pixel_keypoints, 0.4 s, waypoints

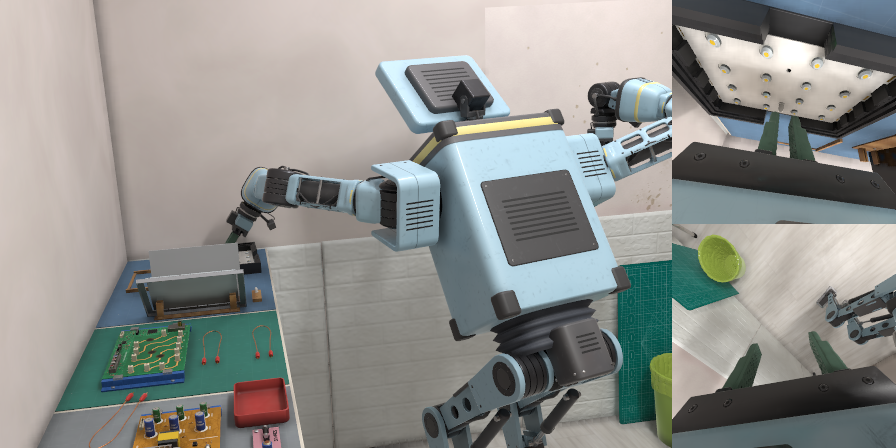R 761 -158 2052, 6 97 24, -33 24 -91, 67. L -333 77 2176, -53 84 13, 14 23 -96, 15. Base. Camera 1411, -6 -97 -24

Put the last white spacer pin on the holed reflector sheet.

R765353500 L416489429399549426399543432 B500500500
